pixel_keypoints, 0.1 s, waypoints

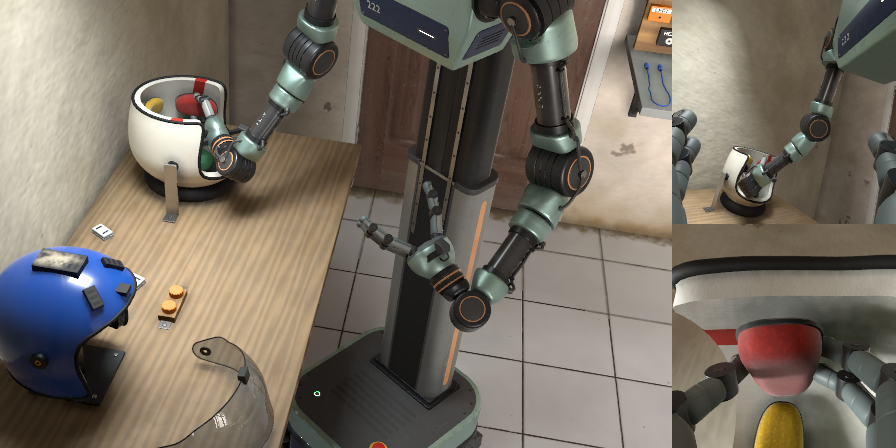R -342 -287 2173, -47 -64 60, -7 71 70, 47, tips 0 -33 145, 12 32 146, -12 29 146. L 115 -32 1632, -54 -81 21, 82 -46 33, 126, tips 0 75 145, 12 -74 147, -12 -74 147. Base. Camera 1321, 7 -78 -62

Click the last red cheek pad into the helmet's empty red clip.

R383365502363311505363337500t500531489i500474492m500476492 L596552500 B500500500
